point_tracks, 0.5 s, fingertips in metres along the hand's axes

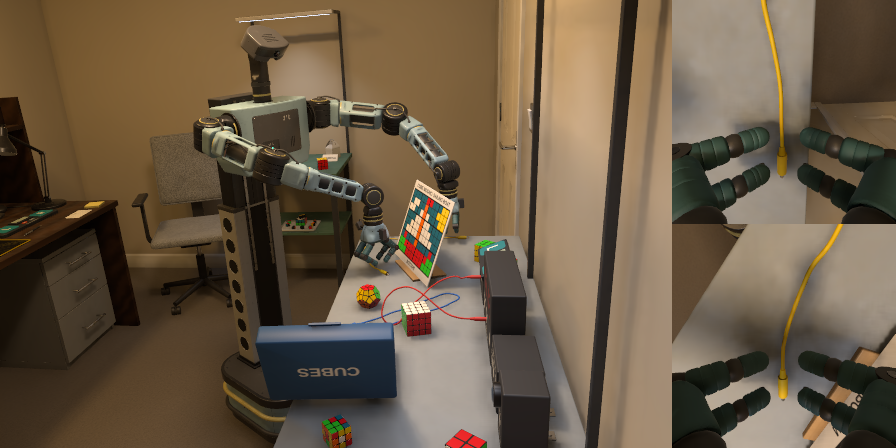R 128 126 1716, 11 96 27, 84 -23 49, 22, tips 19 -19 109, 19 19 109, -19 20 109, -19 -20 109. L 398 33 1924, 14 94 30, 24 -33 91, 23, tips 19 20 109, 19 -19 109, -19 -20 109, -19 20 109. Base. Camera 701, -8 -94 -32
0: (373.0, 226.6, 1.684)
1: (371.0, 265.8, 1.705)
2: (382.1, 262.1, 1.726)
3 thumb: (0.019, -0.019, 0.109)
4 index: (0.019, 0.019, 0.109)
5 middle: (-0.019, 0.020, 0.109)
6 ring: (-0.019, -0.020, 0.109)
10: (448.0, 199.4, 1.887)
11: (451.0, 230.6, 1.943)
12: (450.4, 234.9, 1.904)
13 thumb: (0.019, 0.020, 0.109)
14 index: (0.019, -0.019, 0.109)
15 middle: (-0.019, -0.020, 0.109)
16 ring: (-0.019, 0.020, 0.109)
base: (0.000, 0.000, 0.000)

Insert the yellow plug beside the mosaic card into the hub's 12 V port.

0: (373.3, 235.0, 1.693)
1: (371.4, 274.0, 1.714)
2: (382.6, 270.2, 1.734)
5 middle: (-0.019, 0.019, 0.109)
6 ring: (-0.019, -0.021, 0.109)
10: (448.3, 207.1, 1.896)
11: (451.3, 237.9, 1.952)
12: (450.7, 242.4, 1.912)
14 index: (0.019, -0.020, 0.109)
